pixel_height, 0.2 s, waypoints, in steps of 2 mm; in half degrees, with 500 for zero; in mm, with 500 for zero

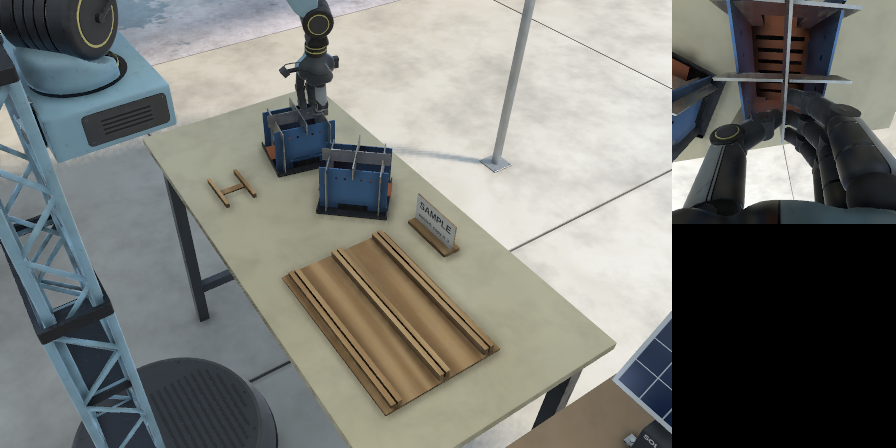R -60 938 1526, -3 100 7, -36 -8 93, 0, tips 0 -12 175, 30 8 177, 0 8 178, -30 8 178. Camera 1940, 0 67 74, 100 0 0

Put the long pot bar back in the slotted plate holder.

R314105503502500502500t500523487i500489495m500485493r500487494
